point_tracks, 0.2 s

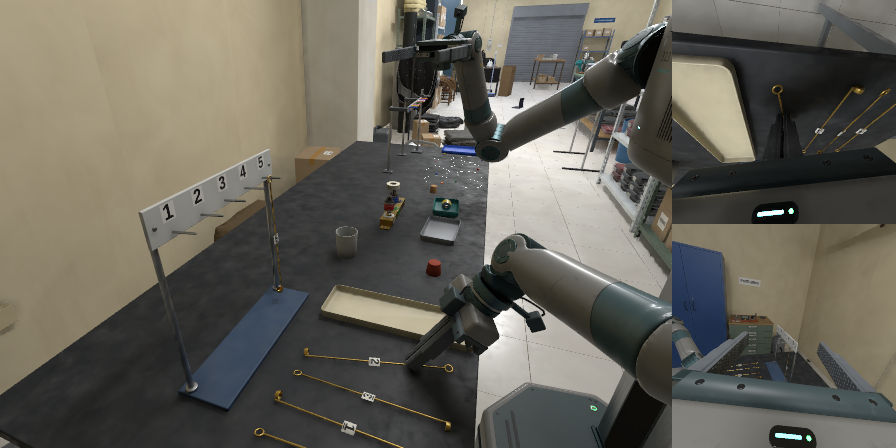R 172 -379 820, -69 39 -61, -72 -29 63, 128. L 142 245 652, -53 72 44, -13 44 -89, 2. Camera 528, -1 -90 -44
0: (437.8, 50.4, 0.893)
1: (440.3, 55.7, 0.774)
2: (384.2, 56.0, 0.866)
10: (459.2, 318.4, 0.599)
11: (414.1, 363.7, 0.642)
12: (413.3, 354.4, 0.661)

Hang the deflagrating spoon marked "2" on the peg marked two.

0: (437.8, 50.5, 0.894)
1: (440.3, 55.7, 0.774)
2: (384.3, 56.0, 0.867)
10: (459.3, 314.9, 0.595)
11: (413.9, 360.2, 0.639)
12: (413.1, 351.6, 0.657)
